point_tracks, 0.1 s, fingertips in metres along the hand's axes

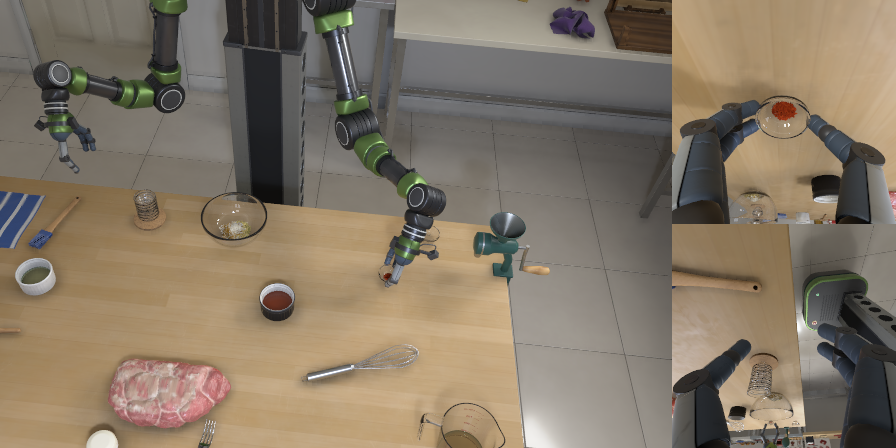R -713 -188 1863, 21 69 70, 15 -72 67, 74, tips 0 -46 145, 12 44 146, -12 45 147. L 144 128 1756, -30 61 73, -18 72 -67, 52, tips 0 34 145, 12 -34 147, -12 -35 147. Base. Camera 1412, 5 -67 -74
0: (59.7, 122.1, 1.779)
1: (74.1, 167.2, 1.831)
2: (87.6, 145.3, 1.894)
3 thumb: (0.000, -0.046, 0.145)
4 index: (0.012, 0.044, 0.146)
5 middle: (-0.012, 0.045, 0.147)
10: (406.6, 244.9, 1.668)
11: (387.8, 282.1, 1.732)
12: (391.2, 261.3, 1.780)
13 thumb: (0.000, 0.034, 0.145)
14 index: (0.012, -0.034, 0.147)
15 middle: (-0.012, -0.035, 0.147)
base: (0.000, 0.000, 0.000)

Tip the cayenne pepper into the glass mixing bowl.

0: (59.6, 122.0, 1.780)
1: (74.0, 167.2, 1.831)
2: (87.6, 145.2, 1.895)
4 index: (0.012, 0.045, 0.146)
5 middle: (-0.012, 0.046, 0.147)
10: (400.5, 229.7, 1.636)
11: (381.9, 265.8, 1.705)
12: (384.8, 249.4, 1.743)
13 thumb: (0.000, 0.025, 0.143)
14 index: (0.012, -0.026, 0.146)
15 middle: (-0.012, -0.027, 0.145)
